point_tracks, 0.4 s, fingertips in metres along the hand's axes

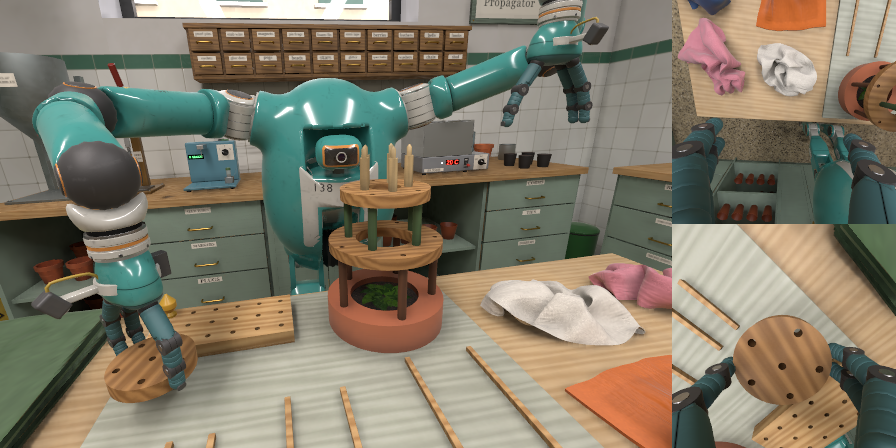R -237 172 406, 5 95 30, -83 -13 54, 95, tips 0 -59 146, 12 53 146, -12 54 147. L 380 -196 579, 5 95 30, -98 10 -16, 126, tips 0 75 145, 12 -74 147, -12 -74 147. Base. Camera 1160, -4 -95 -30
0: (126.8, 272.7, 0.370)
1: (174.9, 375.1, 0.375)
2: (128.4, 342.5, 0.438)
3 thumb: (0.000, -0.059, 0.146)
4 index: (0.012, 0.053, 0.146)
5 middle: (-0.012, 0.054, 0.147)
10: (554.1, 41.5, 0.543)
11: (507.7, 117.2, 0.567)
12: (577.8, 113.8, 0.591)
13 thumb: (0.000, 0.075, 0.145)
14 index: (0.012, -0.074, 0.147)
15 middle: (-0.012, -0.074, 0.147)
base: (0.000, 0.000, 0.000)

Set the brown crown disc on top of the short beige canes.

0: (112.7, 197.6, 0.345)
1: (161.0, 306.4, 0.355)
2: (119.5, 285.0, 0.409)
3 thumb: (0.000, -0.044, 0.146)
4 index: (0.012, 0.040, 0.147)
5 middle: (-0.012, 0.042, 0.147)
10: (554.0, 41.5, 0.543)
11: (507.7, 117.3, 0.567)
12: (577.8, 113.9, 0.591)
